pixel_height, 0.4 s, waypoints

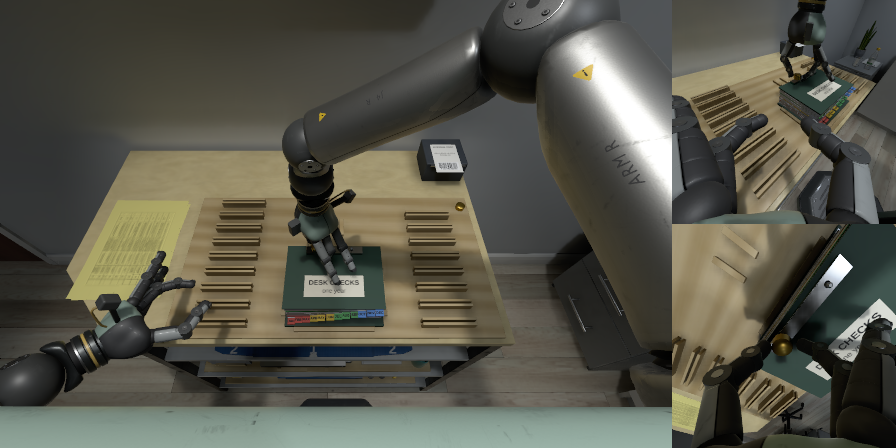R -42 612 368, -1 100 0, 63 0 -77, 29, tips 0 -24 145, 23 95 135, 0 22 146, -23 98 133. L -260 551 222, 69 30 66, 69 0 -72, 38, tips 0 29 144, 23 -101 130, 0 -27 147, -23 -102 129. Base. Head 0 55. Camera 723, 0 82 57, 100 0 0

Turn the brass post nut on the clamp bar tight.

R316244111500435500499t500500500i500504496m500500500r500504496 L192296172500500500499t500500500i500498499m500500500r500500500 B500500500
